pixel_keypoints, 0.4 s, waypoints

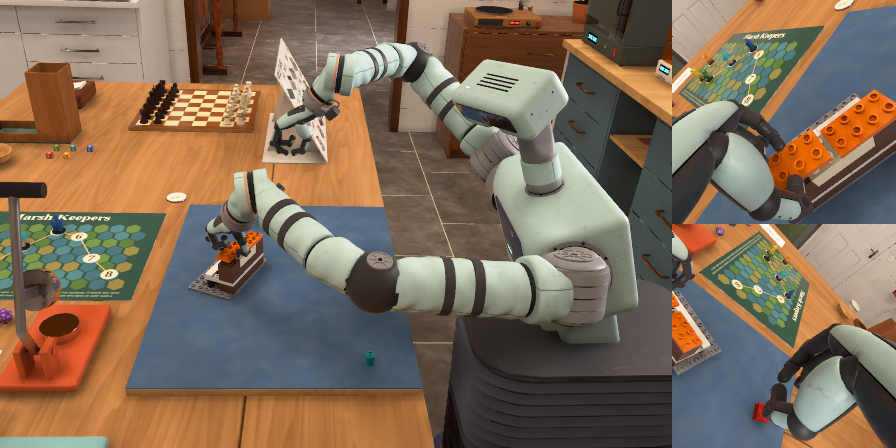R -96 -143 1326, -3 87 49, -99 -10 12, 0, tips 15 31 90, 15 48 92, 5 36 62. L -207 58 1244, 11 77 63, 92 16 -35, 17, tips 13 -18 92, 15 -57 92, 5 -38 53. Base. Camera 775, 3 -87 -50

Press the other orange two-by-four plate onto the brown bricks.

R453315500458398500449396500t500500500i500500500m500500501 L380472501400545503390542498t500493496i502512495m500500500 B500500500
